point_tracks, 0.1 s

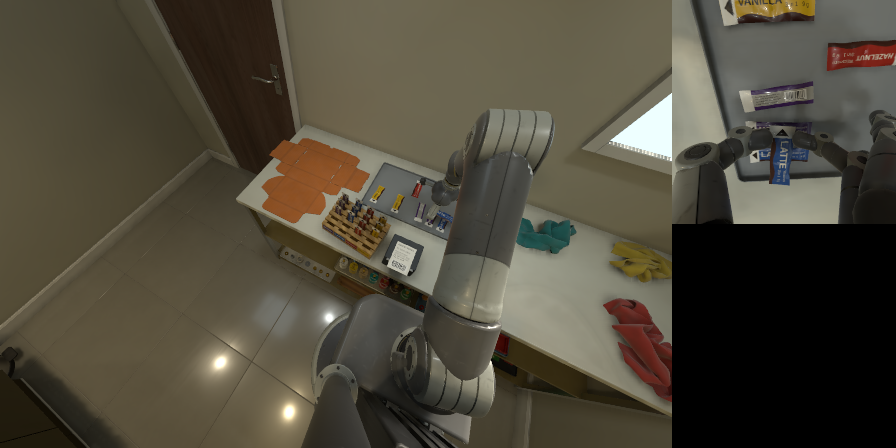R 420 -60 972, 1 48 88, 55 -74 39, 23, tips 0 -26 158, 30 113 166, 0 20 160, -30 114 166. Base. Camera 1658, 0 -50 -87
0: (443.0, 192.6, 0.867)
1: (429.8, 212.6, 0.964)
2: (433.6, 205.6, 0.981)
3: (0.000, -0.026, 0.158)
4: (0.030, 0.113, 0.166)
5: (0.000, 0.020, 0.160)
6: (-0.030, 0.114, 0.166)
base: (0.000, 0.000, 0.000)

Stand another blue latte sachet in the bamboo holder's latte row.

0: (448.5, 184.0, 0.821)
1: (434.2, 205.8, 0.918)
2: (437.8, 199.0, 0.934)
3: (0.000, -0.025, 0.158)
4: (0.030, 0.113, 0.165)
5: (0.000, 0.018, 0.160)
6: (-0.030, 0.113, 0.166)
